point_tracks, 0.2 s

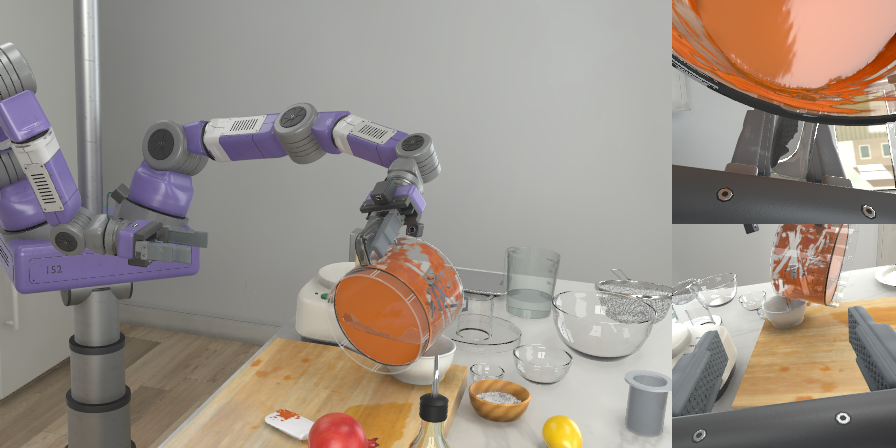R -256 41 1613, 98 13 -13, -15 24 -96, 94. L 59 38 1474, -39 69 -60, 78 -10 -62, 19. Camera 696, 4 -97 -24
0: (127.4, 237.2, 1.628)
1: (201.1, 237.9, 1.668)
2: (181.6, 254.5, 1.559)
10: (397.2, 196.7, 1.547)
11: (381.0, 245.4, 1.462)
12: (361.7, 247.5, 1.487)

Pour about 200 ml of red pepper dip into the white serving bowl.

0: (127.0, 237.2, 1.629)
1: (200.7, 237.8, 1.668)
2: (181.1, 254.4, 1.559)
10: (396.5, 195.0, 1.546)
11: (375.8, 244.0, 1.467)
12: (366.0, 245.2, 1.480)
